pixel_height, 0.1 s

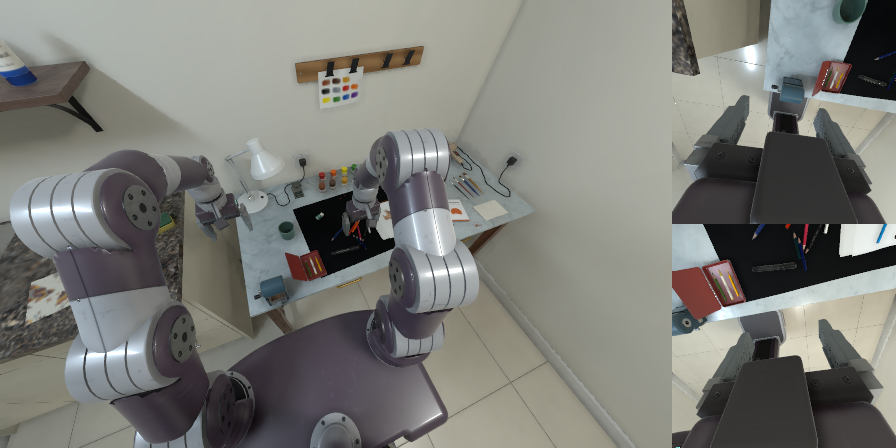R 84 629 461, 0 100 0, 93 0 36, 94. L -311 548 387, 0 100 0, 93 0 36, 94. Camera 909, 0 80 60, 100 0 0

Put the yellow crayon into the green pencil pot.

R359225280500500500494
